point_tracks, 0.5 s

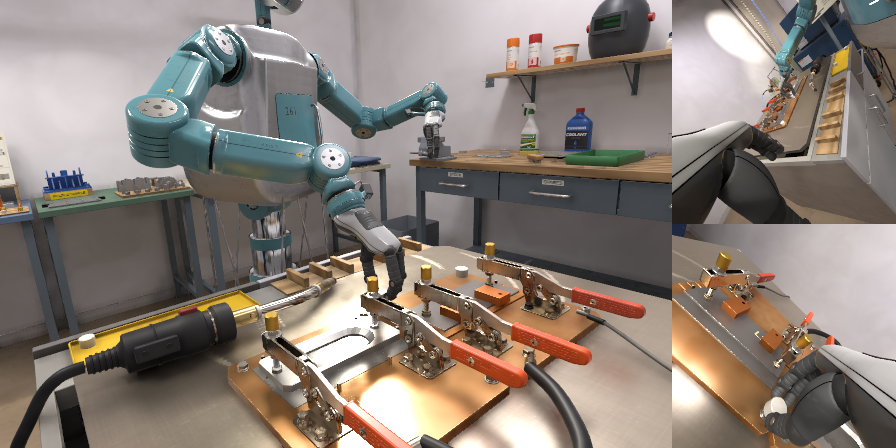R 74 109 677, 6 97 25, 61 16 -78, 15, tips 15 33 124, 24 63 125, 6 63 125. L 292 -216 1265, 3 100 7, 17 -7 98, 96, tips 15 12 123, 21 -106 124, 4 -106 125. Base. Camera 1119, -6 -97 -24
0: (377.5, 218.6, 0.648)
1: (372.8, 286.7, 0.691)
2: (387.5, 292.8, 0.664)
3: (0.015, 0.033, 0.124)
4: (0.024, 0.063, 0.125)
5: (0.006, 0.063, 0.125)
10: (430.2, 112.5, 1.256)
11: (429.7, 154.1, 1.322)
12: (431.7, 150.5, 1.208)
13: (0.015, 0.012, 0.123)
14: (0.021, -0.106, 0.124)
15: (0.004, -0.106, 0.125)
base: (0.000, 0.000, 0.000)

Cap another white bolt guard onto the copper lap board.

0: (378.1, 230.1, 0.652)
1: (376.4, 298.4, 0.689)
2: (384.9, 302.2, 0.673)
3: (0.018, 0.057, 0.115)
4: (0.022, 0.050, 0.121)
5: (0.006, 0.050, 0.120)
10: (430.3, 112.4, 1.256)
11: (429.8, 154.0, 1.322)
12: (431.8, 150.4, 1.208)
